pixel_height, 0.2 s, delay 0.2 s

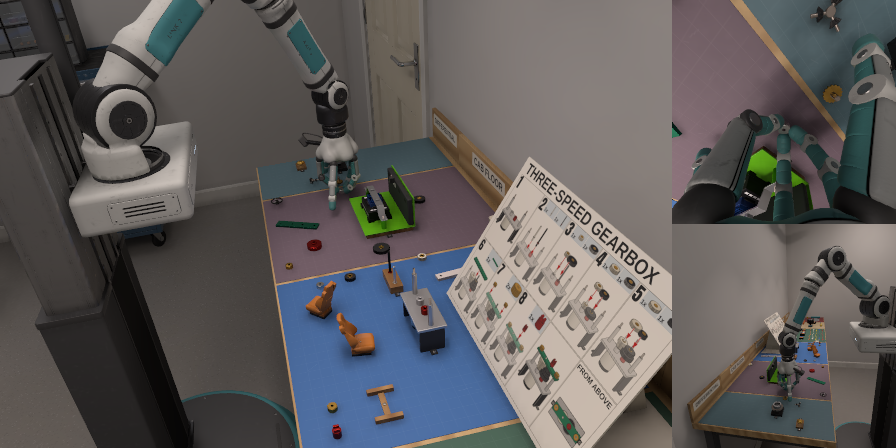R -60 685 1316, 0 100 0, 99 0 10, 12, tips 0 -13 146, 103 -33 137, 8 11 147, -9 12 147, -102 -33 138. Base. Camera 709, -6 52 85, 99 11 0

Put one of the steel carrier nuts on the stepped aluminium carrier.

R359173077500485500488t500504498i496501503m497496498r503497498l503501502 B500500500
